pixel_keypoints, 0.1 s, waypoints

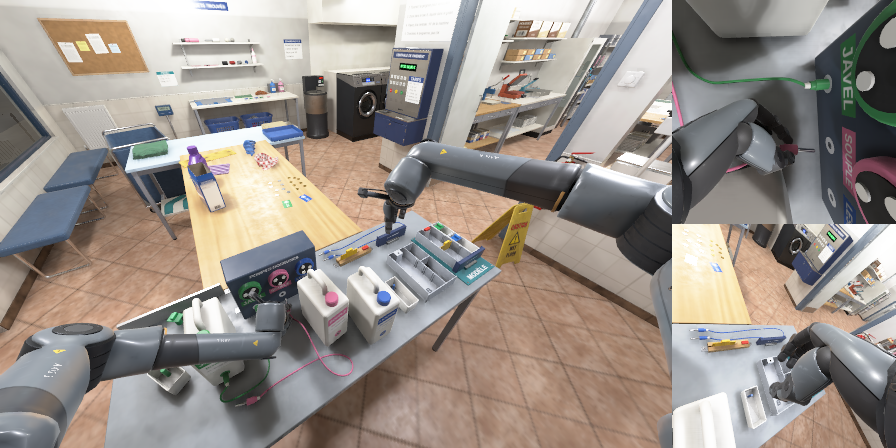R 158 -2 663, 1 78 63, 28 -61 74, 34, tips 17 22 124, 26 72 124, 6 72 124, -13 40 67. L -176 309 805, 26 -12 96, 37 -90 -21, 2, tips 16 -33 124, 25 -59 125, 6 -45 63, -14 -43 57. Base. Camera 1687, 0 -77 -63

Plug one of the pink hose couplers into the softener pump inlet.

R558445500551504506553491496t500499499i500500500m500500500r500501498 L435656519451620516451623514t503491498i499509497m500501501r500500500 B500500500
